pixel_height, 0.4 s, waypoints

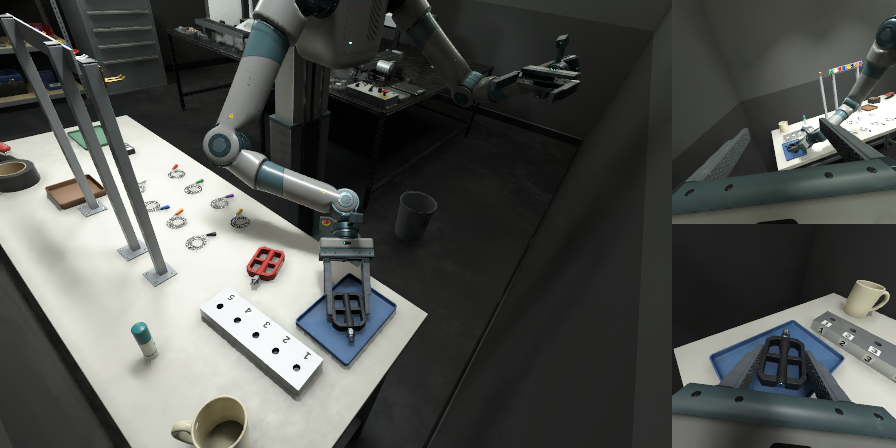R 93 619 442, 8 50 -86, -100 0 -9, 74. L 482 208 816, -75 8 -66, -65 11 75, 128. Camera 642, 7 64 77, 99 -10 0

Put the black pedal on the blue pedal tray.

R347309022500500500524 L521090434500500500500
